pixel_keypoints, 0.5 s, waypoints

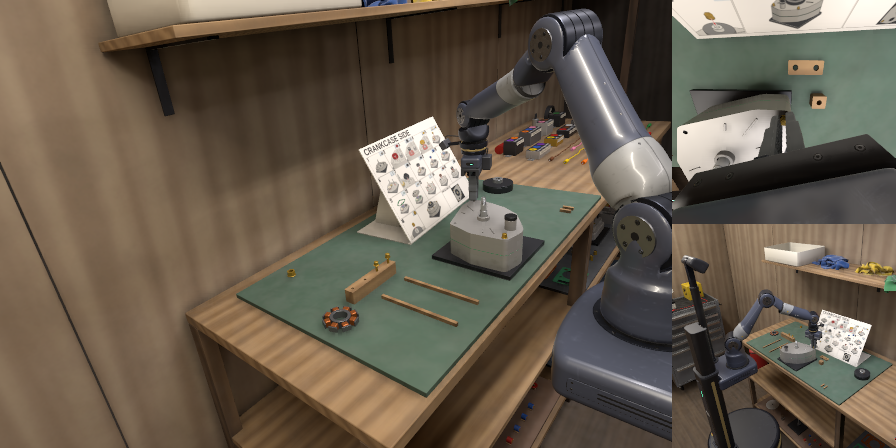R 379 -80 1202, 13 90 41, 43 -42 80, 9. Base. Camera 581, -13 -91 -40

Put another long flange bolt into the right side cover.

R636393501633457510639455490 B500500500
